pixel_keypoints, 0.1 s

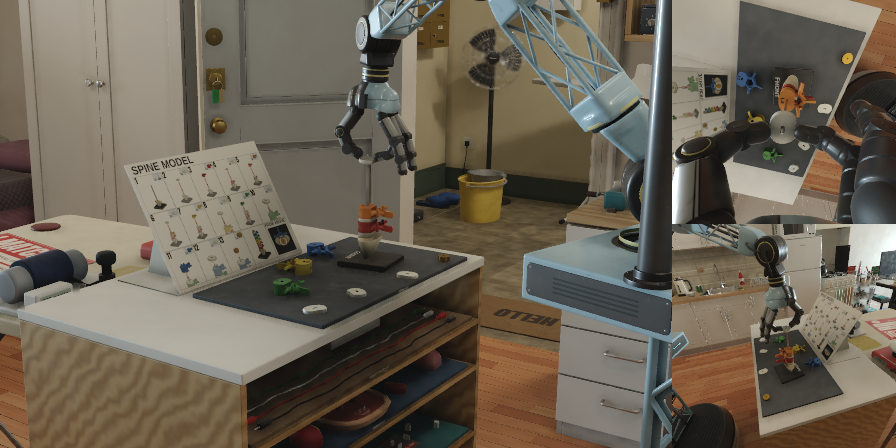R 74 -149 2211, -7 96 27, 90 18 -40, 27, tips 0 -28 158, 30 94 176, 0 22 160, -30 95 176. Base. Camera 638, 0 -97 -24

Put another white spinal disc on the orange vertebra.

R534325502525402500538405502t500507497i500501500m500489495r500500500 B500500500
